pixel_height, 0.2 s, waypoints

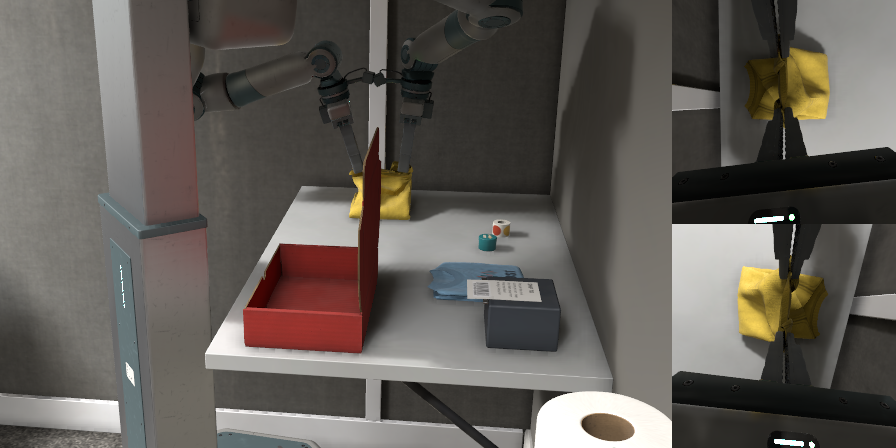R 155 529 1915, -11 99 8, 13 -6 99, 4. L 50 532 1921, 29 95 5, 3 4 -100, 5. Base. Camera 634, 0 33 94, 100 0 0

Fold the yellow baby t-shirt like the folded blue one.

R403168092500500500502 L358167090500504505495 B500500500
